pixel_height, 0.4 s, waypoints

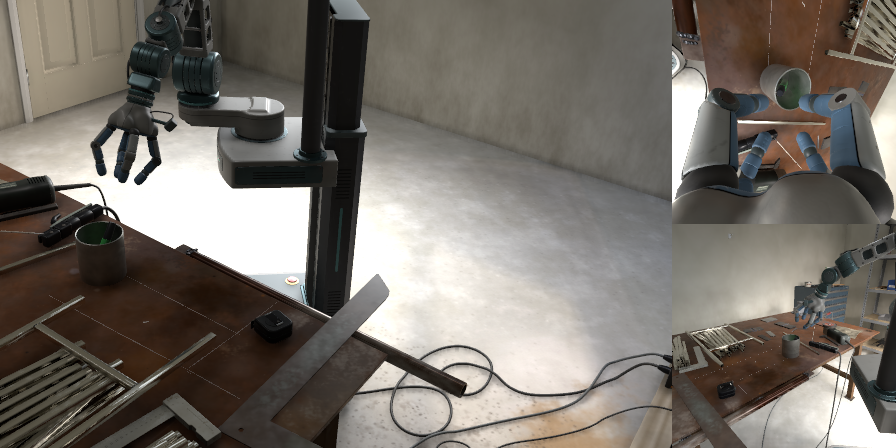R -431 779 1507, -21 88 -42, -91 -33 -24, 61, tips 0 -40 158, 40 0 157, 0 40 158, -40 0 158. Camera 1002, 3 50 86, 100 -7 0

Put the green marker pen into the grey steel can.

R123168228494499503501t500500500i500500500m500501500r500500500
